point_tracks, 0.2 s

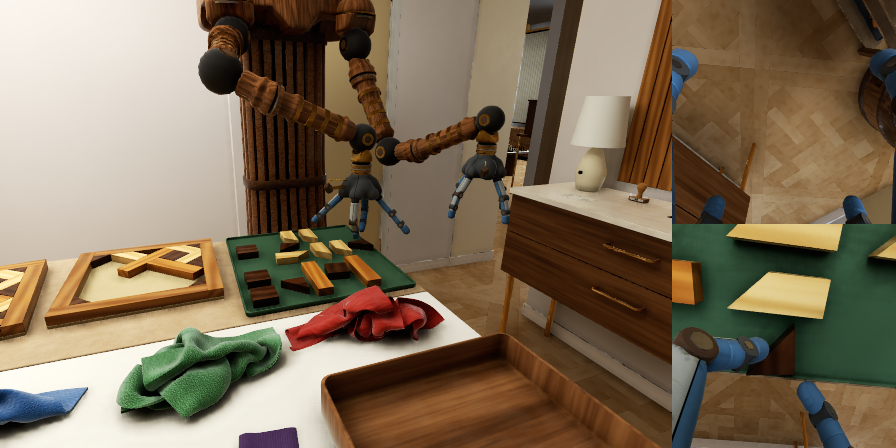R 71 19 1195, -2 95 32, 31 -30 90, 46, tips 0 -33 179, 146 0 158, 0 33 179, -146 0 157. L 463 -48 1244, -1 95 32, -90 13 -41, 195, tips 0 110 179, 110 0 179, 0 -110 179, -110 0 179. Base. Camera 466, 1 -95 -32
0: (359.4, 191.6, 1.156)
1: (355.1, 232.4, 1.165)
2: (360.5, 225.7, 1.225)
3: (0.000, -0.033, 0.179)
4: (0.146, 0.000, 0.158)
5: (0.000, 0.033, 0.179)
6: (-0.146, 0.000, 0.157)
10: (482.2, 171.8, 1.205)
11: (451.5, 212.3, 1.199)
12: (501.3, 204.7, 1.288)
13: (0.000, 0.110, 0.179)
14: (0.110, 0.000, 0.179)
15: (0.000, -0.110, 0.179)
16: (-0.110, 0.000, 0.179)
base: (0.000, 0.000, 0.000)

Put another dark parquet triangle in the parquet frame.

0: (362.3, 193.7, 1.162)
1: (358.7, 234.4, 1.170)
2: (363.4, 227.5, 1.231)
6: (-0.146, 0.000, 0.158)
10: (482.2, 171.7, 1.205)
11: (451.4, 212.2, 1.199)
12: (501.2, 204.6, 1.287)
